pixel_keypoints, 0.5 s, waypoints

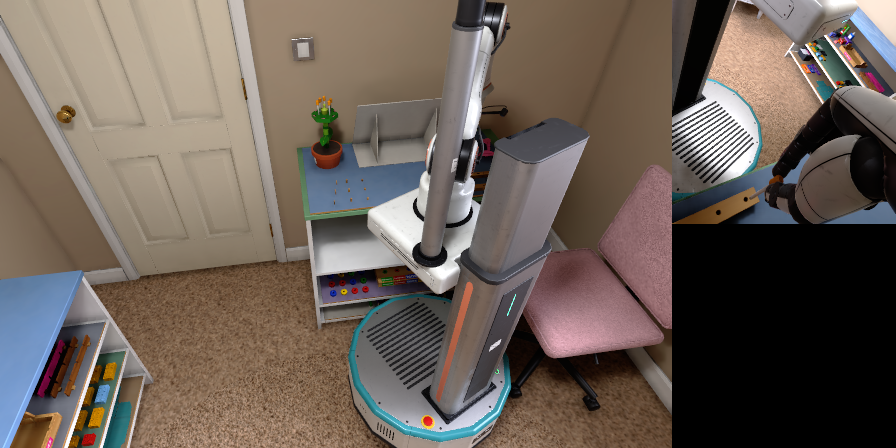R 448 -212 1550, 5 77 64, -68 50 -54, 0, tips 21 53 177, 23 82 179, 9 63 92, -14 59 82, -31 58 74. Base. Camera 1766, -4 -74 -67

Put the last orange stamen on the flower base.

R616364496613405498610408498t501507498i501492498m500500500r500502500l501500500 B500500500
